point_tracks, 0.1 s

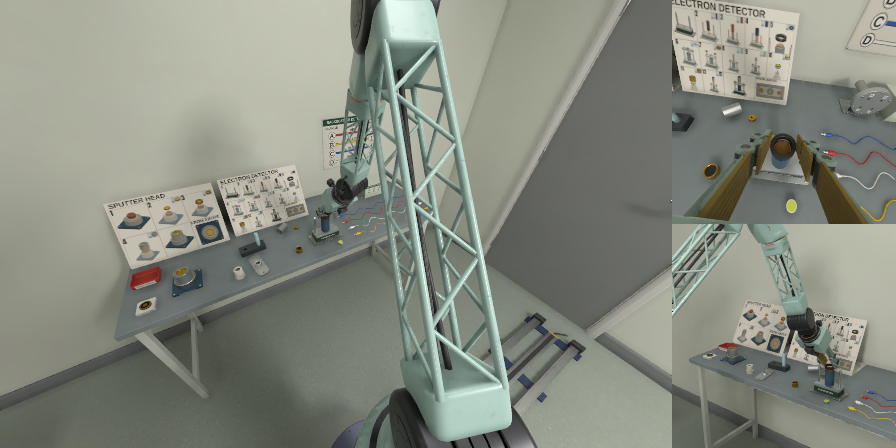R -52 -59 1096, -32 23 92, 87 -30 38, 48. Base. Camera 776, 0 -80 -61
0: (331.9, 203.3, 0.986)
1: (318.0, 212.9, 1.083)
2: (330.5, 209.1, 1.109)
base: (0.000, 0.000, 0.000)

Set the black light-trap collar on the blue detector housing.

0: (331.9, 204.2, 0.989)
1: (318.9, 213.5, 1.088)
2: (329.6, 210.2, 1.110)
